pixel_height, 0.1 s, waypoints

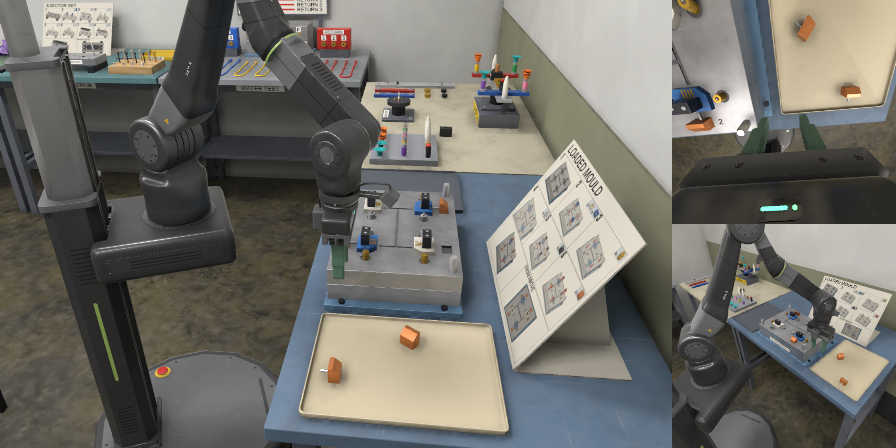R -2 553 839, 0 100 1, -14 1 -99, 44. Base. Camera 687, -1 49 87, 100 2 0

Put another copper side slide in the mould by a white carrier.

R335301101499498500500 B500500500
